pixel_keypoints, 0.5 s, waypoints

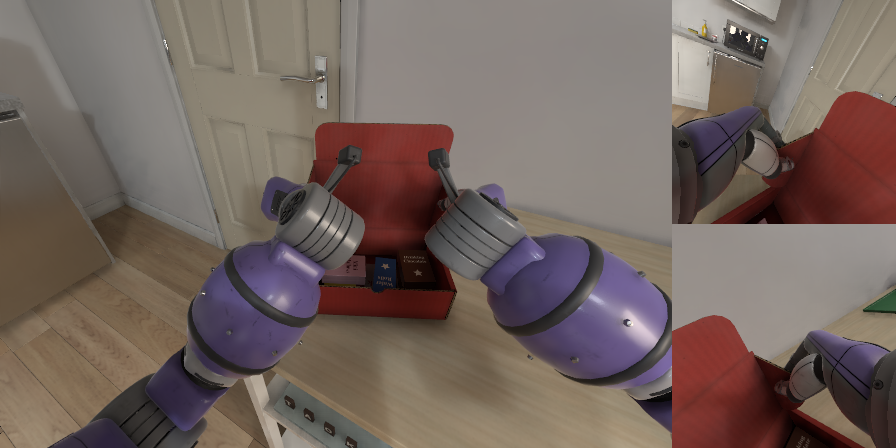R 191 -36 499, -21 -4 98, 95 -23 19, 0, tips 15 40 123, 17 53 125, 4 51 124, -12 49 120. L -47 -45 512, 31 -1 95, 91 30 -29, 0, tips 16 -38 124, 22 -51 126, 4 -50 125, -12 -47 120. Base. Camera 1197, 0 -80 -60

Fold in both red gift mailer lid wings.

R657463506600470504610467505t502524489i503484493m500495497r500499500 L443451503483463500473459501t502472487i497520491m500507496r500500500 B500500500
